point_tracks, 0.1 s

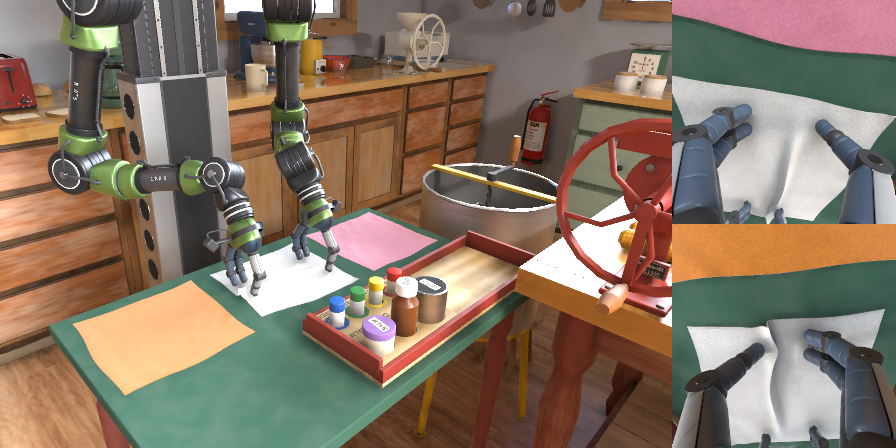R -193 128 1083, -2 91 41, -66 -32 68, 42, tips 0 -30 145, 12 29 146, -12 29 146. L -49 82 1193, -3 91 41, 72 31 -62, 70, tips 0 44 146, 12 -43 146, -12 -43 146. Base. Camera 582, 2 -91 -41
0: (242.7, 231.9, 1.034)
1: (253.5, 288.2, 1.062)
2: (237.9, 276.7, 1.104)
3: (0.000, -0.030, 0.145)
4: (0.012, 0.029, 0.146)
5: (-0.012, 0.029, 0.146)
10: (315.1, 211.2, 1.143)
11: (327.9, 264.5, 1.165)
12: (301.7, 251.3, 1.221)
13: (0.000, 0.044, 0.146)
14: (0.012, -0.043, 0.146)
15: (-0.012, -0.043, 0.146)
base: (0.000, 0.000, 0.000)

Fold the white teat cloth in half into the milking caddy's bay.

0: (242.8, 233.3, 1.035)
1: (251.3, 287.8, 1.069)
2: (240.2, 279.5, 1.099)
3: (0.000, -0.027, 0.145)
4: (0.012, 0.024, 0.146)
5: (-0.012, 0.025, 0.147)
10: (314.8, 211.9, 1.145)
11: (325.2, 263.7, 1.172)
12: (304.0, 253.2, 1.217)
13: (0.000, 0.039, 0.146)
14: (0.012, -0.038, 0.146)
15: (-0.012, -0.038, 0.146)
